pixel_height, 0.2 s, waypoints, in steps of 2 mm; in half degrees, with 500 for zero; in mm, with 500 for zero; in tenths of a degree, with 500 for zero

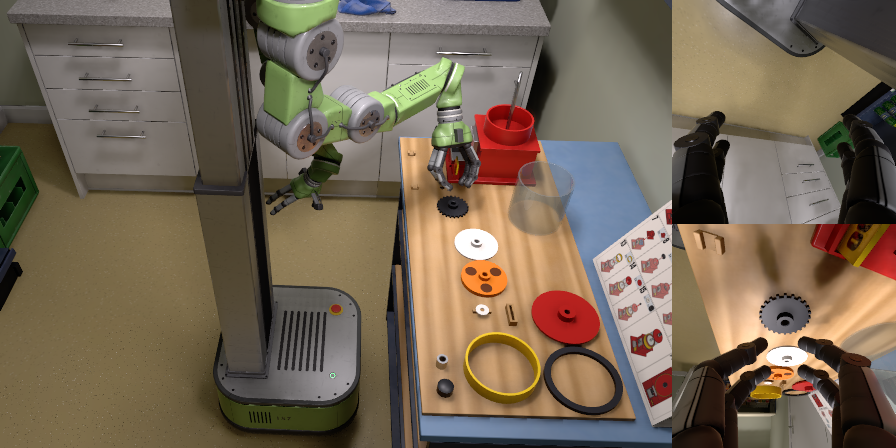R 303 998 1167, 14 85 -51, 96 0 26, 33, tips 18 -25 146, 18 23 146, -18 24 146, -18 -24 146. L -118 1328 1450, -43 87 26, -82 -25 -51, 126, tips 18 74 147, 18 -74 147, -18 -74 147, -18 74 147. Base. Camera 1939, 1 70 71, 100 -1 0

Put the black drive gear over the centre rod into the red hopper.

R455183469500500500504t500499500i500503501m500503501r500497501 L292202306500500500500 B500500500
